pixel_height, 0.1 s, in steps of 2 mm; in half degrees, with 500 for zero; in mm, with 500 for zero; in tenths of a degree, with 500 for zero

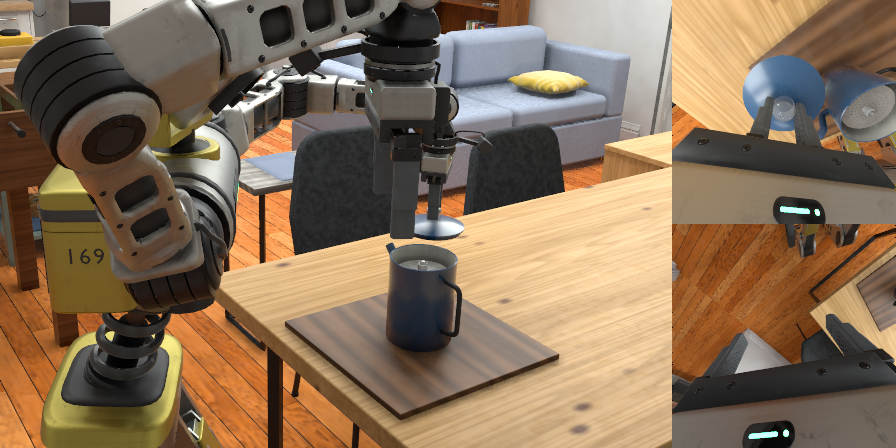R 60 265 737, 0 100 0, -8 0 100, 110. L 203 553 1496, 0 100 0, -24 0 -97, 29. Base. Camera 1507, 1 36 93, 100 -2 0

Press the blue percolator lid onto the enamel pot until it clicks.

R391201621 L433194496500500500471 B500500500
